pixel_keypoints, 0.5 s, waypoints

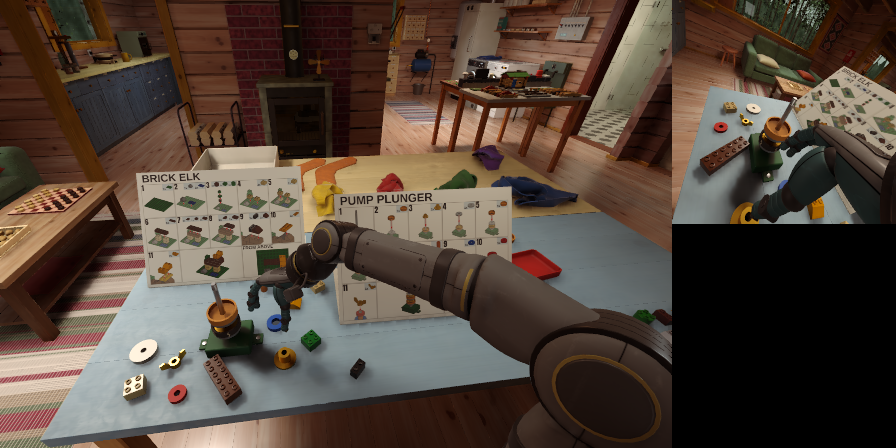R -125 169 545, -18 93 33, -81 -33 48, 68, tips 13 -1 105, 20 80 105, 6 80 105. Base. Head -5 34. Camera 1357, 0 -83 -56

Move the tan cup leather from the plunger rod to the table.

R387477453400587454369557458t500500500i500500500m500500500 B500500500 E501500
